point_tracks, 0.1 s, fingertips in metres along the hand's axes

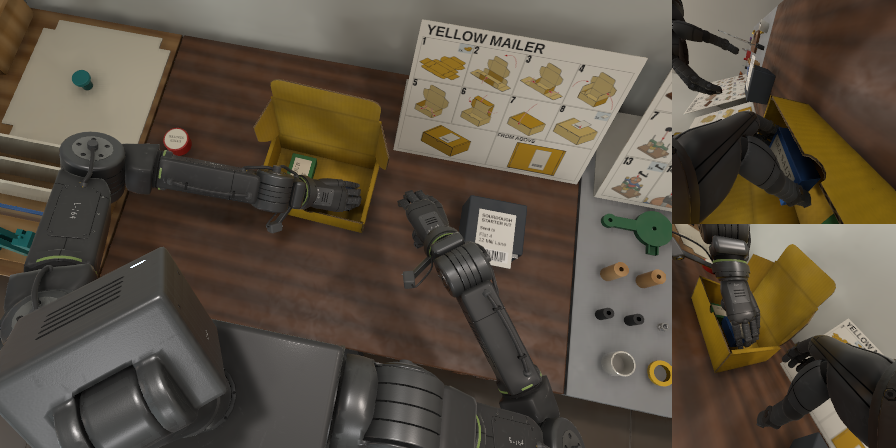R 143 -2 945, -6 9 99, -31 -95 7, 70, tips 13 -2 105, 18 80 105, 4 80 105, -10 81 102, -23 79 90. L -2 -58 1057, 12 -18 98, -97 -23 7, 76, tips 11 5 104, 18 -88 105, 3 -81 105, -11 -81 102, -23 -80 90. Base. Camera 1830, 0 -29 -96
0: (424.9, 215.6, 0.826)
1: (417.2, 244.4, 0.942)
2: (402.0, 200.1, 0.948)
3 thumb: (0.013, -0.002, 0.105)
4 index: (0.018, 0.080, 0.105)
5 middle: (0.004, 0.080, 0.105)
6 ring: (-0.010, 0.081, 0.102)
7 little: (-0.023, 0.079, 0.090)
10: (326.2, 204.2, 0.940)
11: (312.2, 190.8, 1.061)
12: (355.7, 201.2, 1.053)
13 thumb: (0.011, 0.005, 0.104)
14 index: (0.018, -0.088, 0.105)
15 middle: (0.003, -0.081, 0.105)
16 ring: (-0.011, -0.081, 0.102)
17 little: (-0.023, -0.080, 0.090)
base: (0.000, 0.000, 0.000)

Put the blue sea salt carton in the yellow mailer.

0: (424.8, 215.7, 0.826)
1: (417.1, 244.5, 0.942)
2: (401.9, 200.1, 0.948)
10: (326.4, 209.0, 0.967)
11: (316.1, 196.1, 1.087)
12: (351.9, 204.7, 1.081)
13 thumb: (0.012, -0.015, 0.107)
14 index: (0.017, -0.080, 0.107)
15 middle: (0.004, -0.075, 0.105)
16 ring: (-0.010, -0.077, 0.103)
17 little: (-0.023, -0.082, 0.089)
